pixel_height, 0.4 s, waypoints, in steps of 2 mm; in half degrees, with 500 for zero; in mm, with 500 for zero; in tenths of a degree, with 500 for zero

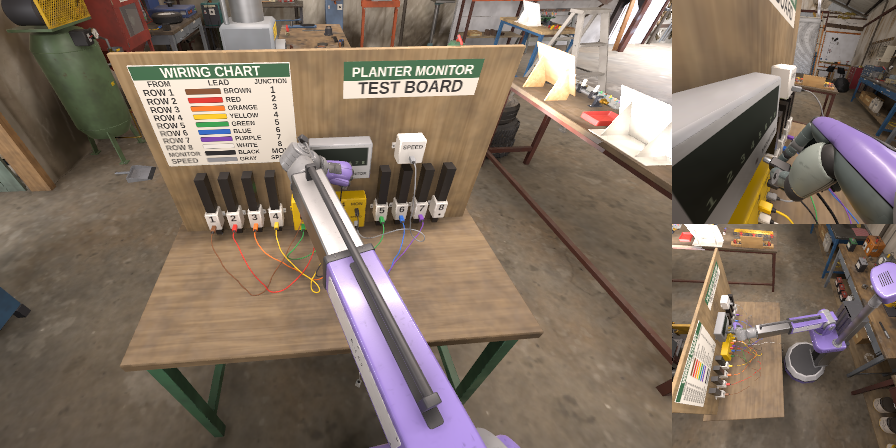R 18 554 819, 7 84 54, 99 -10 4, 0, tips 17 38 122, 16 63 122, 7 32 69, -8 28 63, -17 31 56. Base. Camera 1692, 0 67 74, 100 0 0

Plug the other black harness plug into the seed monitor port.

R340178569t501516493i502485496m500500500r499500499l501500500 B500500500
